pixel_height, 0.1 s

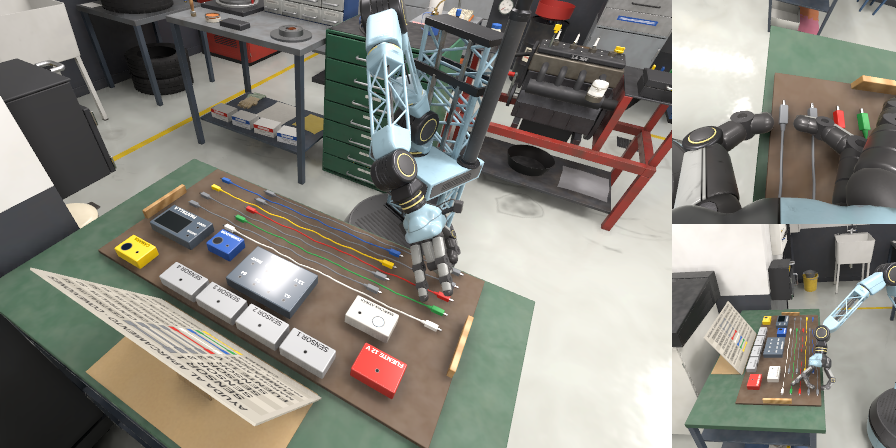R 317 674 581, 58 69 -44, -49 -14 -86, 24, tips 0 -25 158, 30 125 157, 0 22 160, -30 125 157. Base. Camera 704, 3 68 73, 100 -5 0

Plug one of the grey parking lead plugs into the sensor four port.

R450268022500500501501t500500500i500501499m500500500r500501499 B500500500
